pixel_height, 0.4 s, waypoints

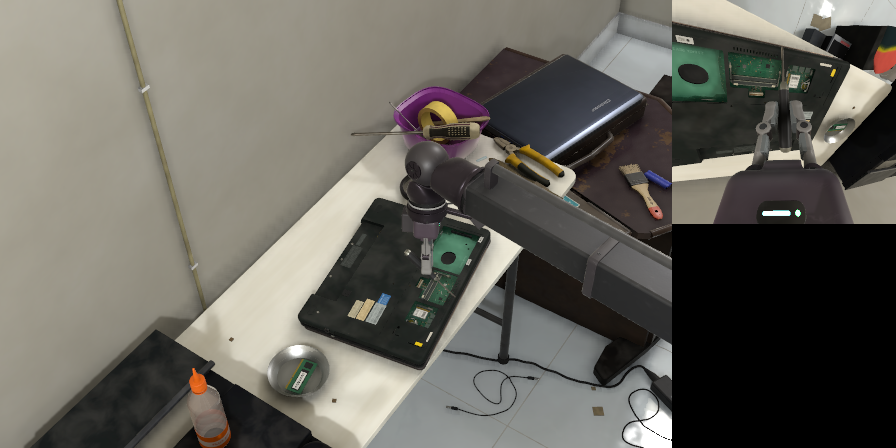R 74 1187 1062, -2 96 -29, -19 -28 -94, 13. Camera 1292, -5 71 70, 100 7 0

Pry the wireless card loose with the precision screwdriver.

R419282101513442512487
